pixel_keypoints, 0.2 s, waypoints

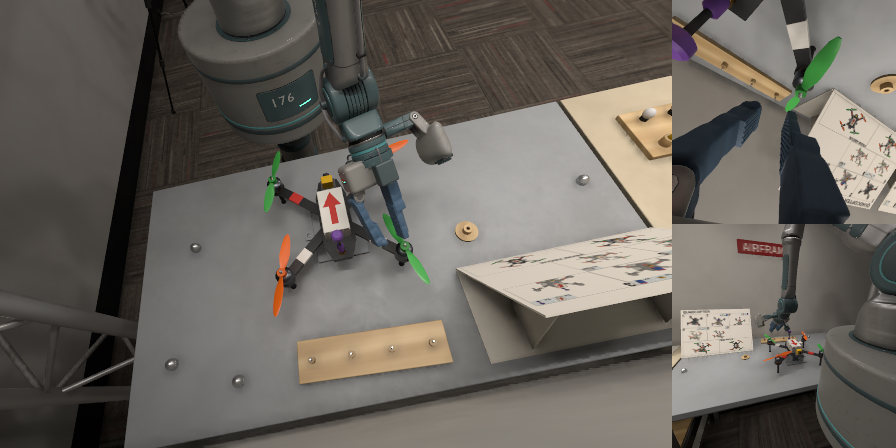R 113 14 566, 37 88 29, 89 -43 17, 30. Base. Camera 684, -12 -45 -89

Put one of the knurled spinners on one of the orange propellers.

R517431445526535461549517474 B500500500
